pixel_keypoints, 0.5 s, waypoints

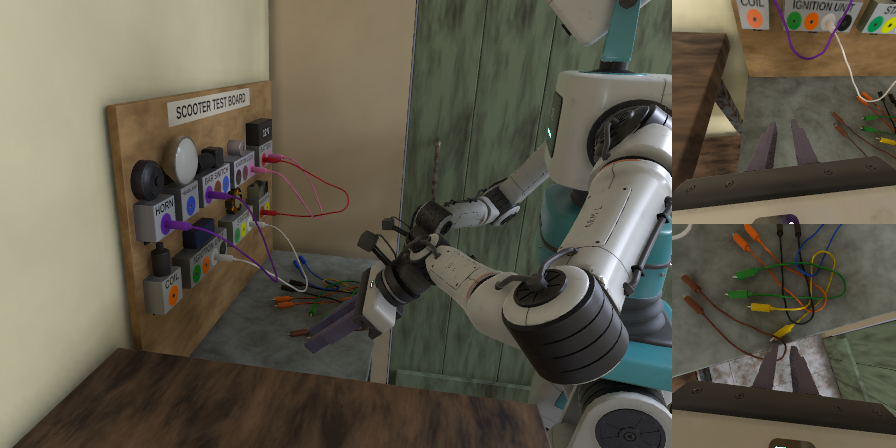R 117 199 1166, -34 81 47, 57 -23 79, 22. L -34 195 859, -71 55 44, 17 -48 86, 26. Base. Camera 1320, 3 -94 -33

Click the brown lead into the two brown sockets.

R571529481544595481553586482 L529613503482652503477678503 B500500500
